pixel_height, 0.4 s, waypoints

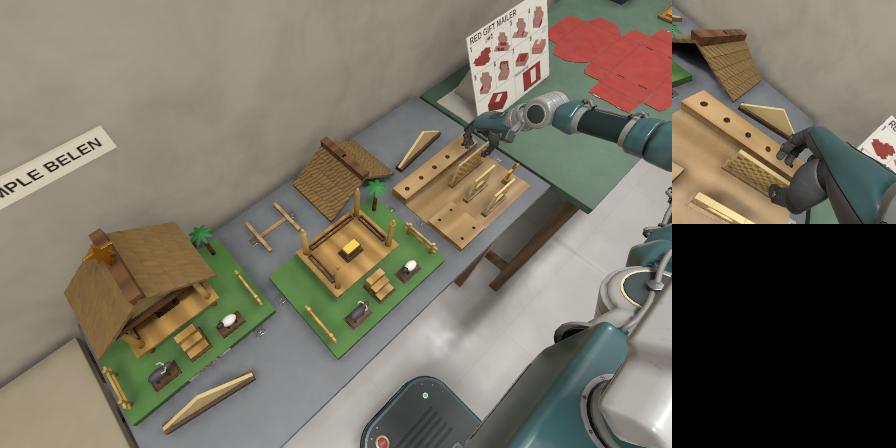R 379 780 708, 0 100 0, -66 0 75, 35, tips 15 22 124, 24 71 126, 6 72 125, -9 40 66, -21 39 60. Base. Camera 897, -2 86 51, 100 2 0

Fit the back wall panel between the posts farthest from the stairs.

R474153093500500500484t500507500i500488500m500492500l500500499 B500500500
